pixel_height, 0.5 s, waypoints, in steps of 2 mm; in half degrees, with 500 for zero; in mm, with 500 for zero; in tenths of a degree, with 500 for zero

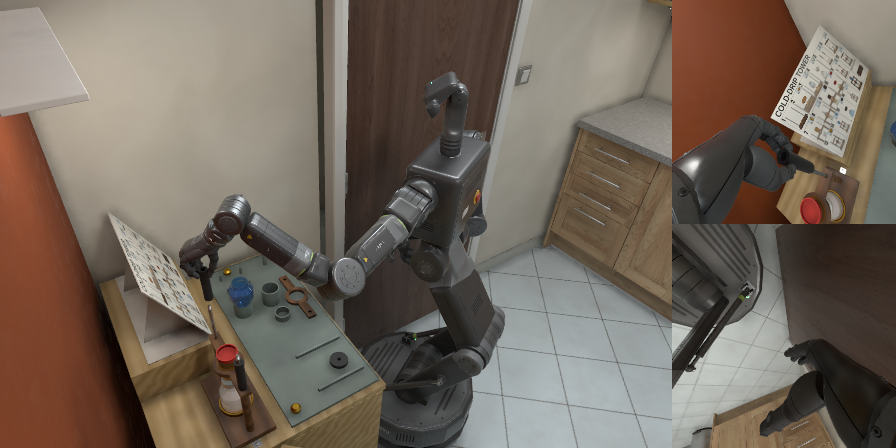R 362 1338 1554, 90 42 -9, -32 80 51, 96, tips 15 -12 123, 21 106 124, 4 106 125, -13 107 122, -28 104 102. L -330 837 929, 0 100 0, 99 0 -11, 15, tips 15 -31 124, 24 -62 126, 6 -60 125, -10 -43 56, -22 -42 51. Base. Camera 2055, 0 59 80, 100 0 0

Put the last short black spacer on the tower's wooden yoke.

R422261358 L202275606500499500485t502483495i499509497m500506497r500500500l500500500 B500500500
